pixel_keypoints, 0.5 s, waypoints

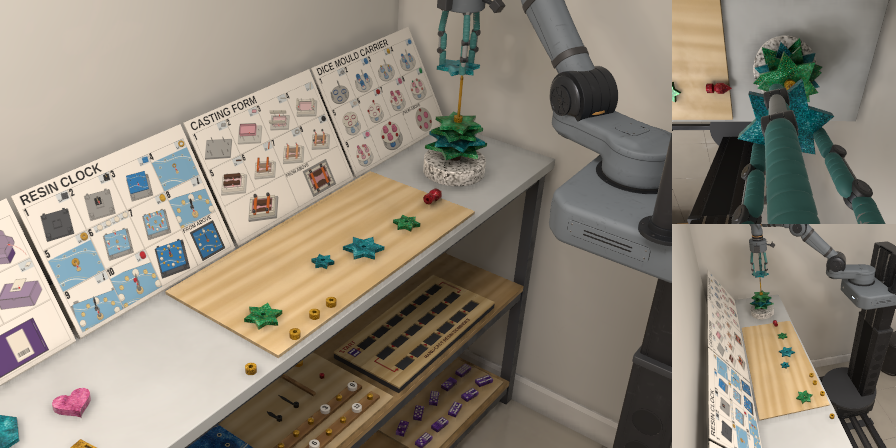R 298 -390 2115, -1 86 52, -9 -51 85, 66. Base. Camera 1075, 1 -85 -52

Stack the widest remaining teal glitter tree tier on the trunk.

R629199514628279516621261512
